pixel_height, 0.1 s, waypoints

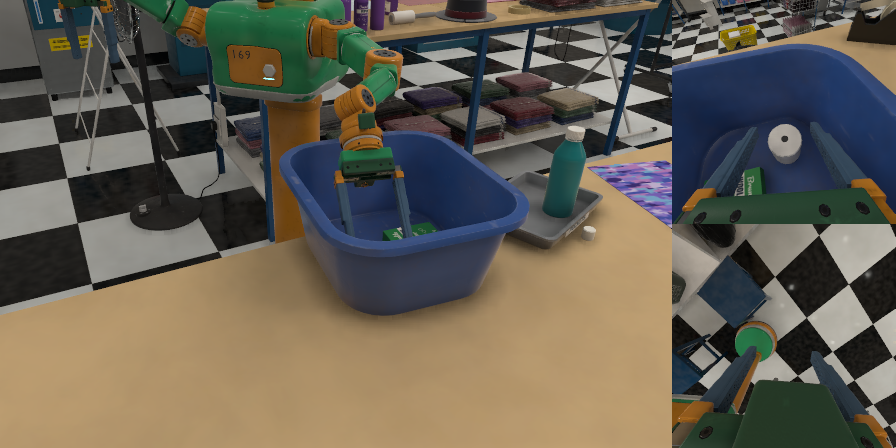R -489 315 1180, 0 100 0, -95 0 31, 80. L 69 463 732, 15 62 -77, -98 1 -19, 76. Camera 553, 0 52 86, 100 -1 0

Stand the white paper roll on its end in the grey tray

R095054239500500500500 L377245072499499500503
